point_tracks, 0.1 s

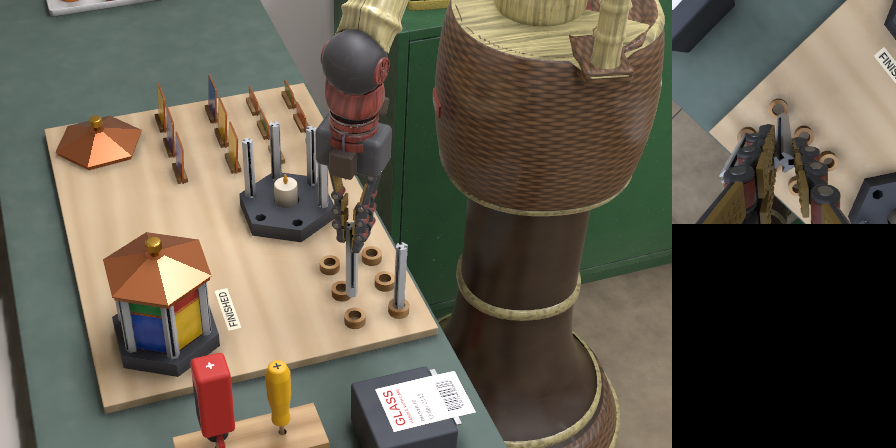R 22 10 1569, 0 76 65, -92 -25 29, 14. Base. Camera 2111, 0 -76 -65
0: (352.2, 161.7, 1.491)
1: (362.4, 232.9, 1.564)
2: (339.6, 226.8, 1.574)
base: (0.000, 0.000, 0.000)

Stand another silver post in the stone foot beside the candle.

0: (340.5, 139.4, 1.496)
1: (346.2, 210.5, 1.570)
2: (333.6, 206.3, 1.577)
